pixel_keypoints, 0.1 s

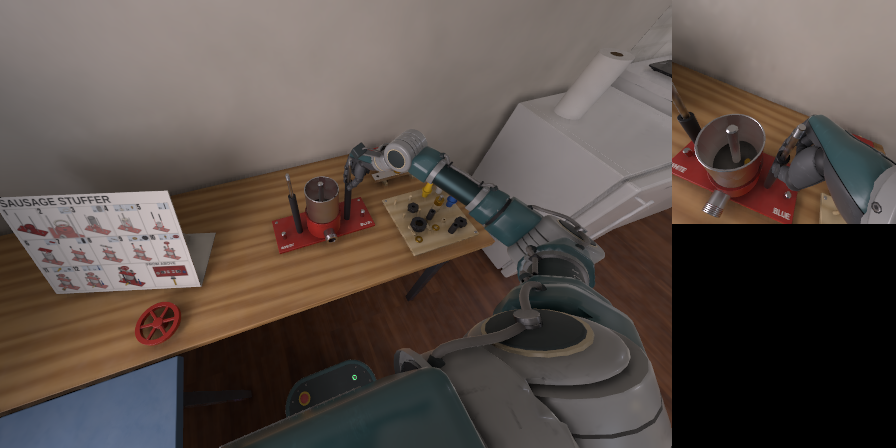R 36 -122 709, -35 61 71, -32 -79 52, 6, tips 16 32 124, 16 61 125, 7 45 63, -10 43 56, -22 42 51. Base. Camera 699, 0 -56 -83

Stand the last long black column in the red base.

R529388504513445500509432507t500499500i500501500m500500500r500500500l500499501 B500500500
